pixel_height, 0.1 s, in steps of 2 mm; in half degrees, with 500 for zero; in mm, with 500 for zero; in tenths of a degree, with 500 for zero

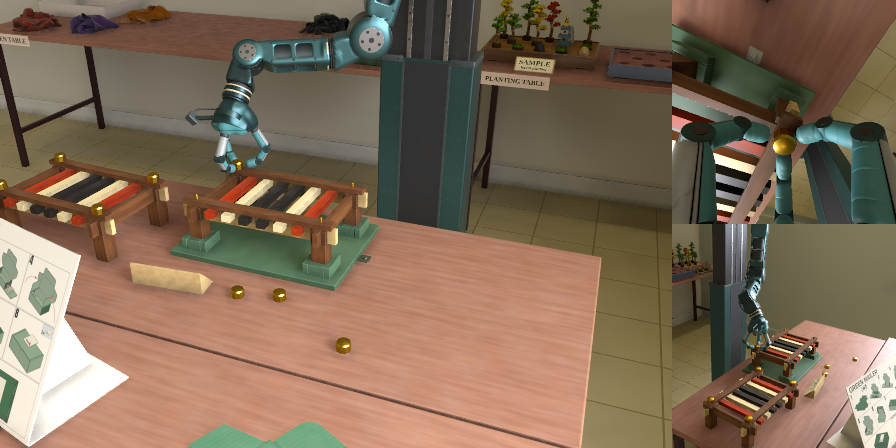R -221 603 1397, 0 100 1, 46 -1 89, 33, tips 0 -26 136, 21 12 135, -21 12 136. Base. Camera 1466, 0 47 88, 100 0 0

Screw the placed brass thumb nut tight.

R237167432499446500503t500499500i501500500m498501501 B500500500
